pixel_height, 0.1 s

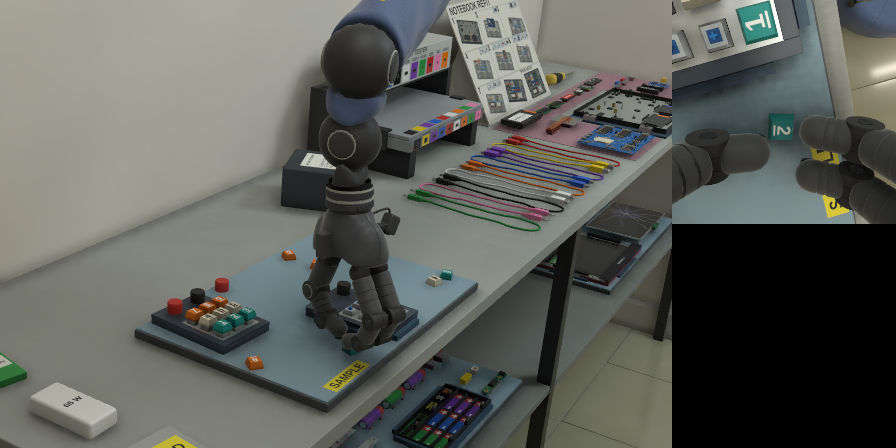R 60 619 1160, 7 99 -8, 64 -11 -76, 16, tips 0 -20 159, 15 19 160, -15 19 160. Base. Camera 654, 3 37 93, 100 -7 0

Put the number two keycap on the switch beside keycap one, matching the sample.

R347345026500499501500t500500500i500500500m500500500 B500500500
